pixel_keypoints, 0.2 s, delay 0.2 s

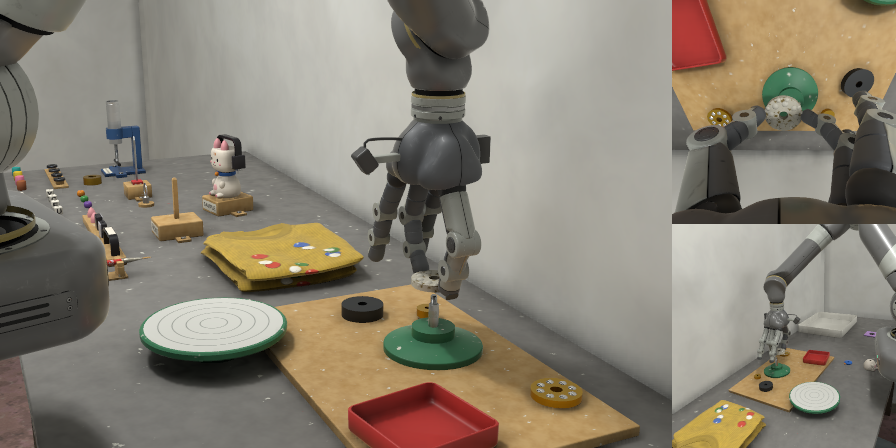R 114 51 1011, 1 96 29, -36 -27 89, 48, tips 0 -38 176, 30 97 176, 0 34 178, -30 98 175. Camera 453, -1 -96 -28

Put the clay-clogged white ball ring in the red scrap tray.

R596434411599610416588584411t500510498i500500500m500485496r500500500
